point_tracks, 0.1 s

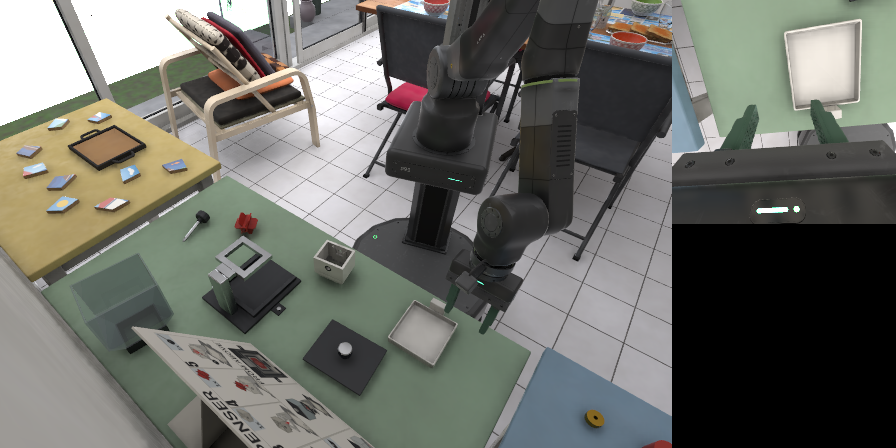R 244 171 739, -9 79 60, -77 -44 46, 60. Camera 724, -1 -71 -70
0: (486.9, 268.0, 0.667)
1: (486.2, 326.9, 0.721)
2: (446.8, 303.4, 0.758)

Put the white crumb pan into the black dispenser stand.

0: (485.8, 263.5, 0.664)
1: (485.1, 323.0, 0.717)
2: (445.6, 299.6, 0.754)
